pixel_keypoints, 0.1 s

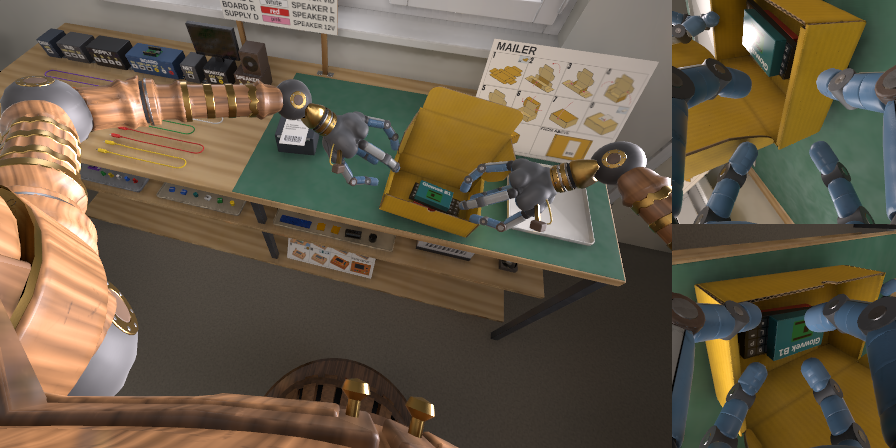R 341 -55 816, -68 21 70, -30 -95 0, 57, tips 0 -40 180, 37 0 179, 0 37 179, -41 4 180. L 122 -159 848, 76 38 52, -51 86 11, 83, tips 0 51 180, 50 0 179, -1 -51 180, -49 0 179. Base. Camera 1537, 0 -52 -85

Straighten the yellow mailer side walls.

R683452520637497517626446516t500488503i500500500m500500500r488486502 L507367498532427496552380495t500500500i500500500m501501500r500500500 B500500500
